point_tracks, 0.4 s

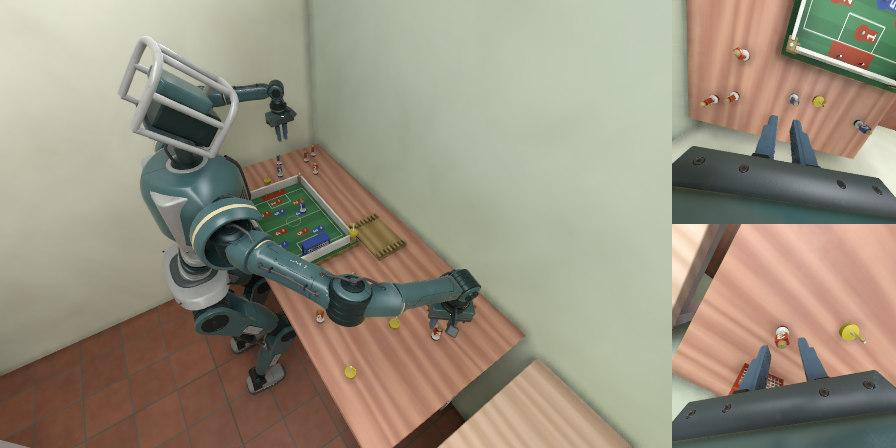R 302 291 893, -1 70 72, -100 -7 5, 39. L -238 -384 1374, 0 70 71, -81 42 -42, 19. Base. Camera 925, 1 -70 -72
0: (451.8, 302.9, 0.807)
1: (450.3, 325.1, 0.892)
2: (429.6, 323.2, 0.895)
10: (277.9, 110.3, 1.289)
11: (277.5, 137.7, 1.366)
12: (285.2, 135.0, 1.383)
base: (0.000, 0.000, 0.000)

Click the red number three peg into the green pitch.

0: (450.8, 305.5, 0.823)
1: (449.4, 327.1, 0.907)
2: (429.1, 325.3, 0.910)
10: (277.9, 110.3, 1.289)
11: (277.5, 137.7, 1.366)
12: (285.3, 135.0, 1.383)
